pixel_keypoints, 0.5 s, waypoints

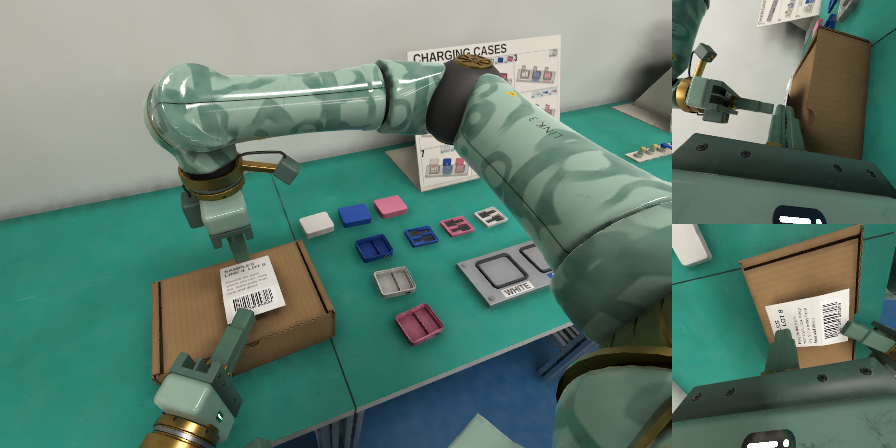R -137 41 460, 2 72 69, 37 64 -68, 0. L -118 124 409, 24 -67 70, -1 72 69, 0. Base. Camera 469, 0 -72 -69

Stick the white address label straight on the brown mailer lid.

R390477561409558553412575548 L359799514410651508408642516 B500500500
